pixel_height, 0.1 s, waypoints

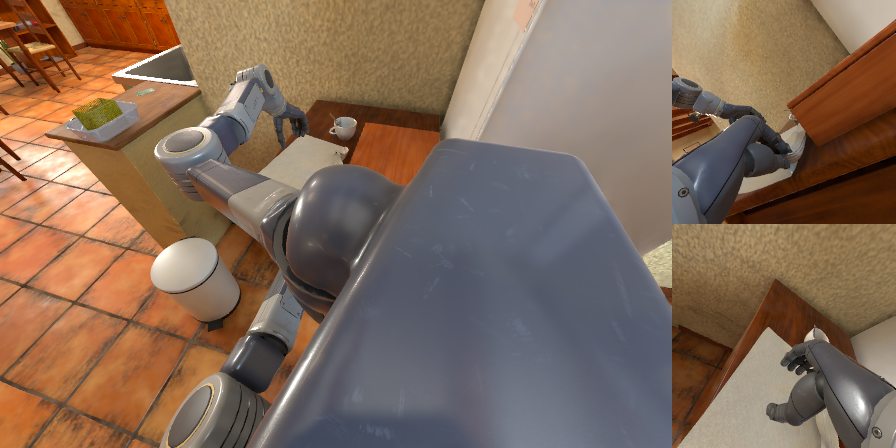R -151 442 740, 1 100 0, 43 0 90, 60, tips 15 10 124, 21 85 126, 4 85 126, -12 85 122, -28 88 109. L -25 504 510, 7 73 68, -7 68 -73, 0, tips 9 -44 125, 22 -51 126, 6 -55 128, -12 -47 122, -28 -48 110. Camera 533, 0 76 64, 100 0 0

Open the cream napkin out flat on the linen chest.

R291143070500500500531t500483500i500515500m500515500r500514500l500512496 L326200030501499500500t510461480i497518490m499518491l500499500
